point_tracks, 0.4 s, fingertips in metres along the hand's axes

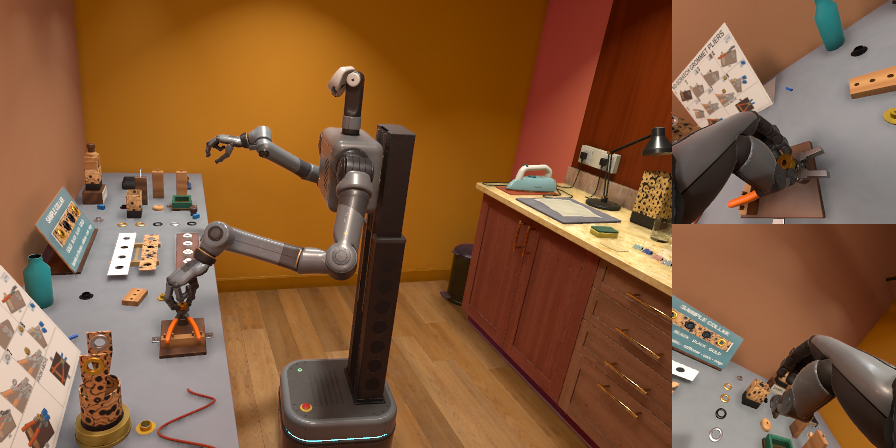R -504 -276 2069, -65 72 25, -76 -61 -22, 26, tips 16 25 124, 25 68 124, 6 68 124, -13 40 66. L -433 222 1416, -8 94 34, 79 -15 59, 18, tips 17 -29 123, 25 -64 124, 6 -65 124, -13 -41 58. Base. Camera 809, 9 -93 -34
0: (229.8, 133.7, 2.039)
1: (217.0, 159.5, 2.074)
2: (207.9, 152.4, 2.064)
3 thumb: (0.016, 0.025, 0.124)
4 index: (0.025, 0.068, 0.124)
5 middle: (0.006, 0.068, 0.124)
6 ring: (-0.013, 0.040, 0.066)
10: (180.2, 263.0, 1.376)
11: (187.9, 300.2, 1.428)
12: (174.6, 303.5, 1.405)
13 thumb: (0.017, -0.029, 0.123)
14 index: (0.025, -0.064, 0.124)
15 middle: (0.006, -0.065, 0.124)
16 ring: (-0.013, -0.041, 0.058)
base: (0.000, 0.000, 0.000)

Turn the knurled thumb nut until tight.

0: (229.7, 133.7, 2.039)
1: (217.0, 159.5, 2.074)
2: (207.9, 152.5, 2.064)
3 thumb: (0.016, 0.026, 0.124)
4 index: (0.026, 0.068, 0.124)
10: (180.6, 264.0, 1.376)
11: (185.3, 303.3, 1.416)
12: (177.3, 302.0, 1.418)
13 thumb: (0.019, -0.045, 0.118)
14 index: (0.024, -0.056, 0.121)
15 middle: (0.006, -0.057, 0.121)
